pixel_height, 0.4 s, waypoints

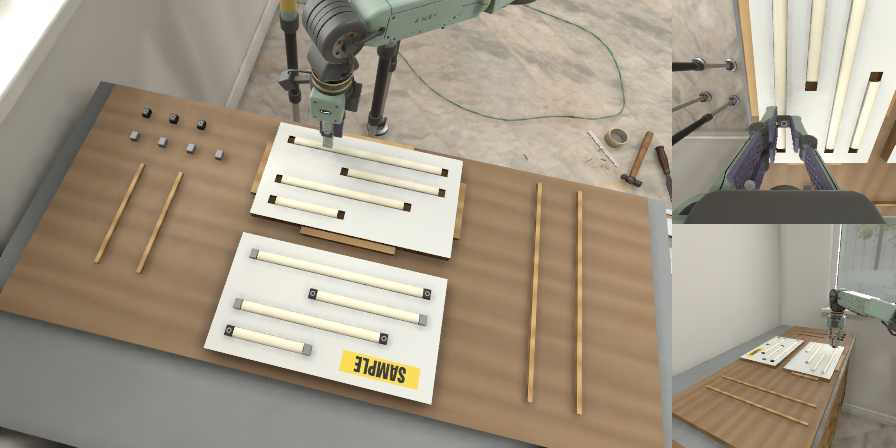R 8 646 442, -1 100 0, -23 0 -97, 16. Base. Camera 737, 3 93 37, 100 -3 0

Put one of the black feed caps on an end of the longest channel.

R411149092500500499484 B500500500
